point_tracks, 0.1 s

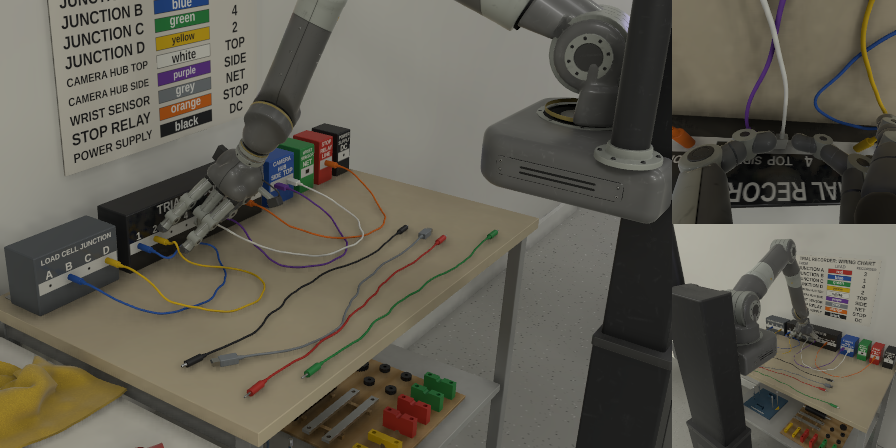R -247 -4 1778, -47 70 54, -50 29 -81, 17, tips 0 -21 157, 30 119 162, 0 19 160, -30 119 162. Base. Camera 761, 3 -92 -40
0: (236.0, 177.4, 1.713)
1: (216.9, 218.3, 1.793)
2: (205.5, 223.6, 1.763)
3: (0.000, -0.021, 0.157)
4: (0.030, 0.119, 0.162)
5: (0.000, 0.019, 0.160)
6: (-0.030, 0.119, 0.162)
base: (0.000, 0.000, 0.000)

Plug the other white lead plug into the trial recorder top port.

0: (236.1, 176.9, 1.714)
1: (217.2, 217.8, 1.795)
2: (204.5, 223.4, 1.762)
3: (0.000, -0.023, 0.158)
4: (0.030, 0.133, 0.149)
5: (0.000, 0.021, 0.160)
6: (-0.030, 0.125, 0.157)
